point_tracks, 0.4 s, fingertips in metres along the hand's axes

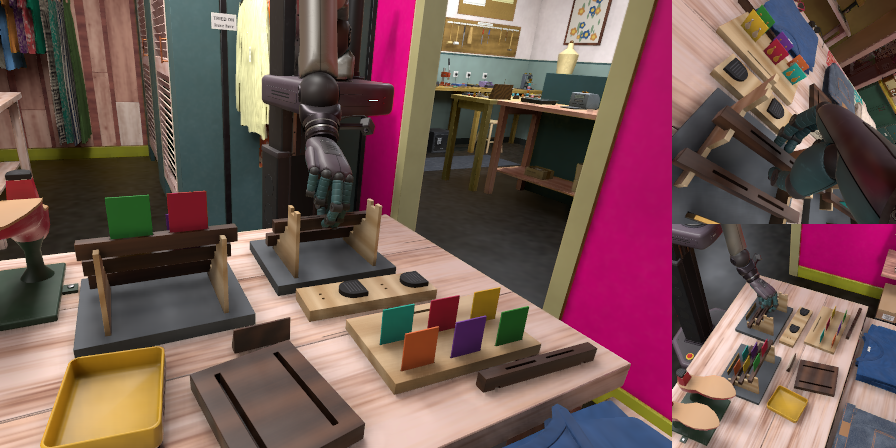R -17 -11 747, -22 95 22, 41 29 -86, 25, tips 14 27 124, 23 66 126, 6 67 125, -10 41 62, -21 39 57. Base. Camera 355, 6 -93 -36
0: (340.3, 148.9, 0.720)
1: (320.5, 213.1, 0.766)
2: (330.4, 220.2, 0.728)
3 thumb: (0.014, 0.027, 0.124)
4 index: (0.023, 0.066, 0.126)
5 middle: (0.006, 0.067, 0.125)
6 ring: (-0.010, 0.041, 0.062)
7 little: (-0.021, 0.039, 0.057)
base: (0.000, 0.000, 0.000)

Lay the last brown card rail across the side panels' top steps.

0: (341.1, 138.2, 0.714)
1: (321.0, 203.6, 0.760)
2: (331.1, 210.3, 0.721)
3 thumb: (0.015, 0.027, 0.124)
5 middle: (0.007, 0.067, 0.125)
6 ring: (-0.010, 0.041, 0.065)
7 little: (-0.021, 0.039, 0.059)
